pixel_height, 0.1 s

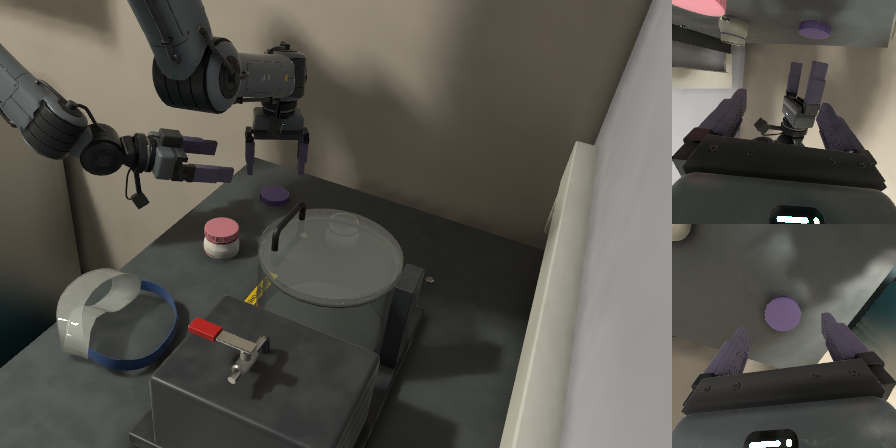R -51 637 1094, 1 100 -3, -98 0 -18, 94. L -155 579 997, 88 24 42, -43 0 90, 94. Base. Camera 714, 7 57 82, 99 -12 0

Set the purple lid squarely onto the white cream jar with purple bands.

R272172063503466502500 L217160135 B500500500
